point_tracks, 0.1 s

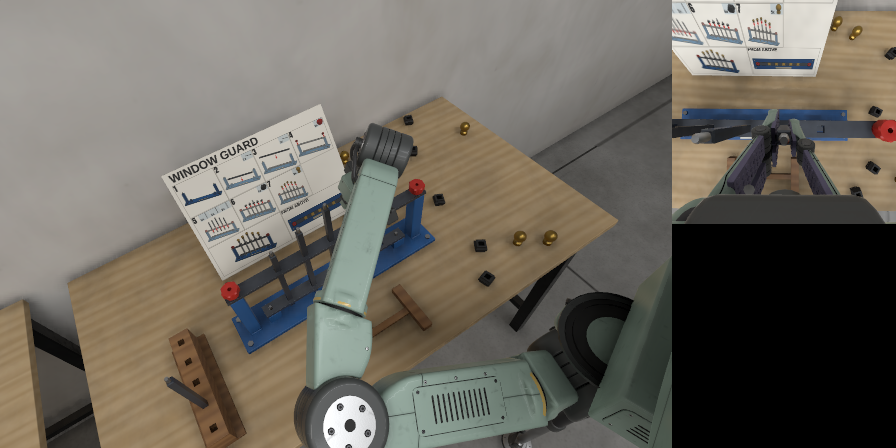R 37 -39 817, -14 28 95, 84 -47 26, 11. Base. Camera 874, -9 -60 -80
0: (365.1, 182.4, 0.702)
1: (346.5, 207.6, 0.812)
2: (359.1, 200.6, 0.821)
base: (0.000, 0.000, 0.000)

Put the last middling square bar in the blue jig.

0: (365.2, 183.8, 0.705)
1: (349.0, 207.6, 0.817)
2: (357.0, 203.2, 0.822)
